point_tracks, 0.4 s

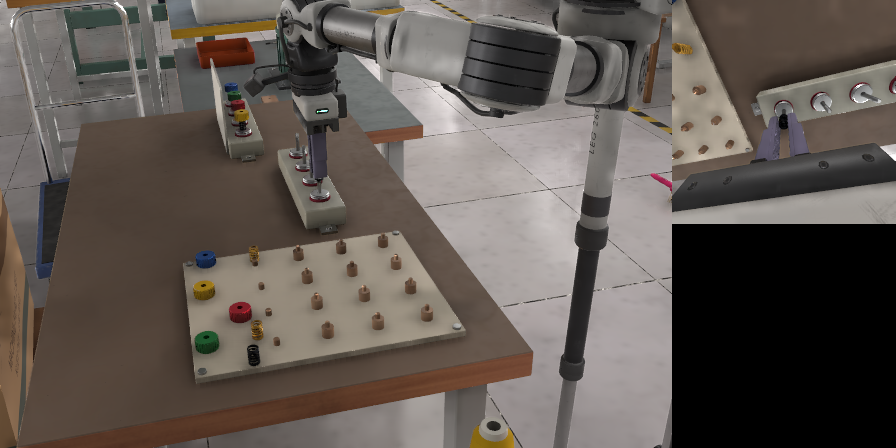R -26 -86 1155, 5 89 46, -22 -44 87, 13. Base. Camera 527, -4 -89 -46
0: (312.5, 89.0, 1.100)
1: (319.8, 170.0, 1.141)
2: (315.4, 162.0, 1.169)
base: (0.000, 0.000, 0.000)

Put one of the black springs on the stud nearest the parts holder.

0: (312.9, 95.4, 1.104)
1: (319.9, 175.4, 1.147)
2: (316.0, 168.2, 1.172)
